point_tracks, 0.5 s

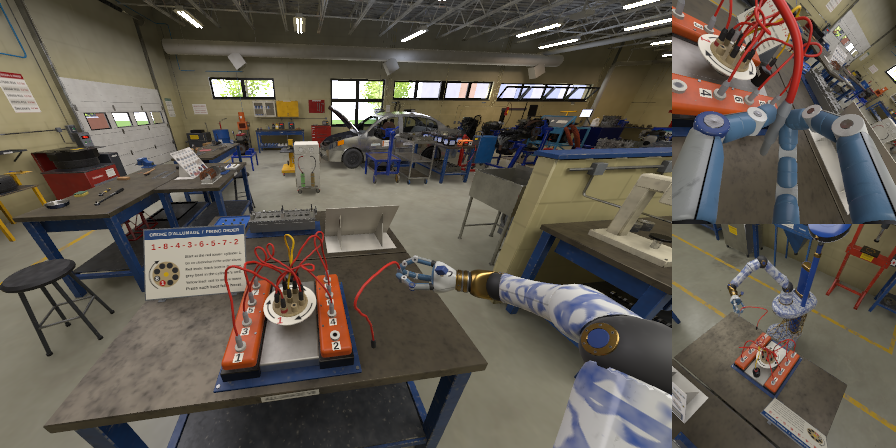R 201 147 690, -88 -5 47, 41 -58 70, 5, tips 0 -16 145, 7 5 141, -3 7 141. Base. Camera 752, 0 -89 -46
0: (443.5, 277.3, 0.634)
1: (399.5, 273.8, 0.682)
2: (401.2, 267.8, 0.699)
3: (0.000, -0.016, 0.145)
4: (0.007, 0.005, 0.141)
5: (-0.003, 0.007, 0.141)
base: (0.000, 0.000, 0.000)

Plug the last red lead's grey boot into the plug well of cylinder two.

0: (443.5, 277.3, 0.634)
1: (399.5, 273.8, 0.681)
2: (401.2, 267.7, 0.700)
3: (0.000, 0.006, 0.133)
4: (-0.011, -0.006, 0.127)
5: (0.012, -0.007, 0.127)
